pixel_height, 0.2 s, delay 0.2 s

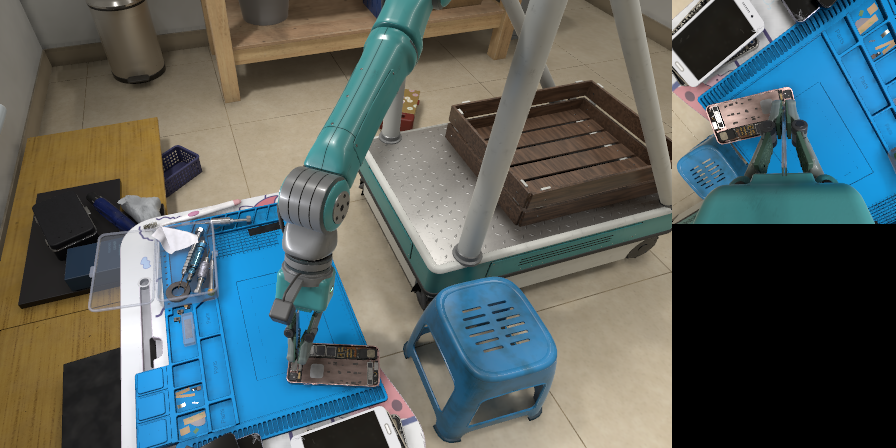R -50 625 341, -11 91 -41, -97 0 25, 3. Camera 673, 0 72 69, 100 -1 0

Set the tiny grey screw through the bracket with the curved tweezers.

R299354042500500500502
